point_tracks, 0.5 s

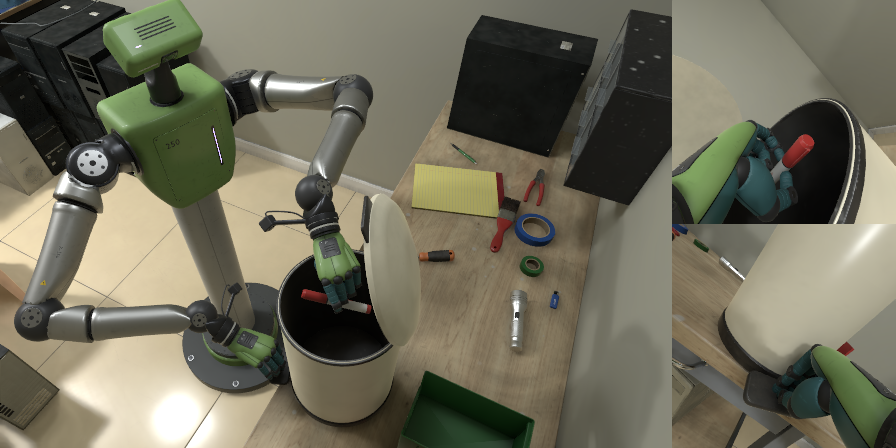R -141 337 1102, 36 71 61, 86 1 -51, 0, tips 13 47 122, 22 51 126, 4 51 125, -12 51 122, -28 53 110. L 3 158 868, 20 88 42, -19 -38 90, 6, tips 17 -31 106, 19 -59 108, 6 -45 66, -10 -42 59, -21 -40 53. Camera 1966, -1 -65 -76
0: (253.9, 334.3, 1.029)
1: (273.8, 361.0, 1.108)
2: (280.3, 362.4, 1.097)
3: (0.013, 0.047, 0.122)
4: (0.022, 0.051, 0.126)
5: (0.004, 0.051, 0.125)
6: (-0.012, 0.051, 0.122)
7: (-0.028, 0.053, 0.110)
10: (323.0, 251.6, 0.817)
11: (335.2, 301.7, 0.880)
12: (337.9, 309.1, 0.856)
13: (0.017, -0.031, 0.106)
14: (0.019, -0.059, 0.108)
15: (0.006, -0.045, 0.066)
16: (-0.010, -0.042, 0.059)
17: (-0.021, -0.040, 0.053)

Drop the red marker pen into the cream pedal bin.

0: (254.4, 336.9, 1.035)
1: (273.7, 363.2, 1.115)
2: (280.2, 364.6, 1.104)
3: (0.016, 0.052, 0.120)
4: (0.021, 0.044, 0.123)
5: (0.004, 0.047, 0.124)
6: (-0.012, 0.050, 0.122)
10: (323.4, 251.1, 0.814)
11: (335.5, 301.1, 0.877)
12: (338.3, 309.0, 0.852)
13: (0.017, -0.030, 0.106)
14: (0.019, -0.060, 0.108)
16: (-0.010, -0.042, 0.058)
17: (-0.021, -0.040, 0.054)
